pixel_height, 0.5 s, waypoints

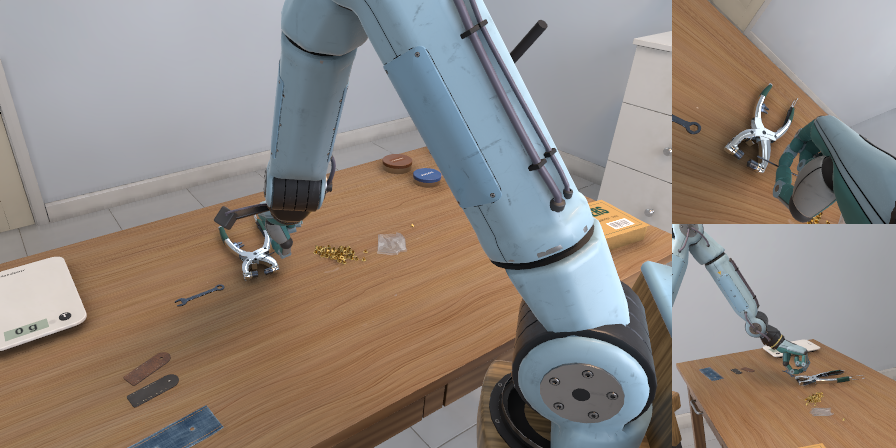R -99 533 828, 9 98 16, -41 -11 91, 0, tips 17 40 106, 19 51 108, 6 45 64, -10 42 58, -22 41 52. Camera 581, 0 50 87, 100 0 0

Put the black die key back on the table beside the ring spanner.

R230259044481490521500t500502500i501495497m500500500r500500500l501499501
